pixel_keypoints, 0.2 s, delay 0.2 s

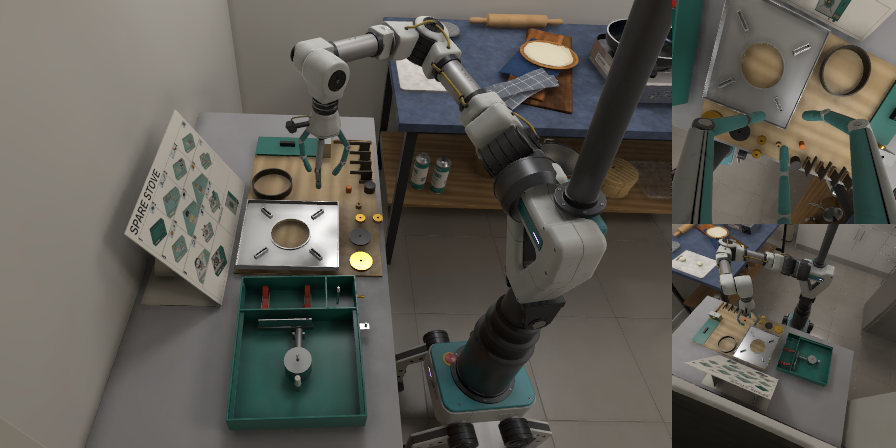R -39 -128 1187, -7 66 75, 13 -74 67, 64, tips 0 -38 199, 33 19 200, -33 19 200. Base. Camera 963, 4 -66 -75

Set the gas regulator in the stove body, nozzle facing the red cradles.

R487330586480399581490370580t500500500i500500500m500500500 B500500500
